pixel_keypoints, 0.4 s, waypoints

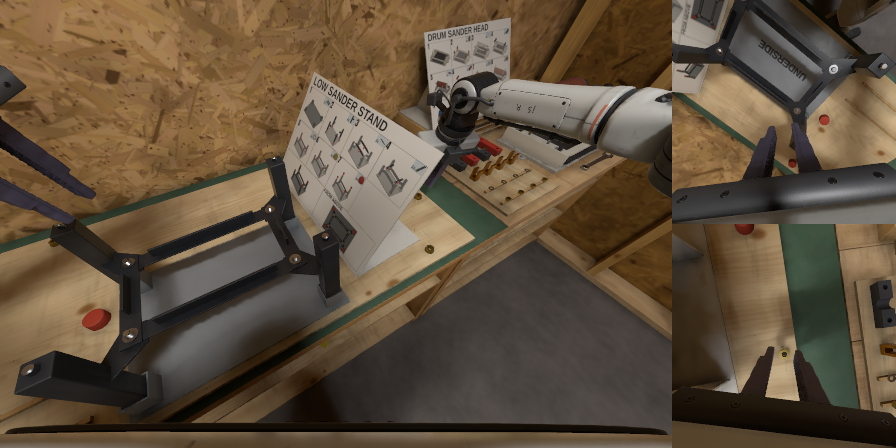R 234 -111 666, -5 48 88, 97 -17 15, 34. L -339 -28 310, -7 45 89, -27 85 -45, 27. Base. Head 0 50. Camera 504, 0 -64 -77

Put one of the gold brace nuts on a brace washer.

R599410544573454538591451537 L121352500 B500500500
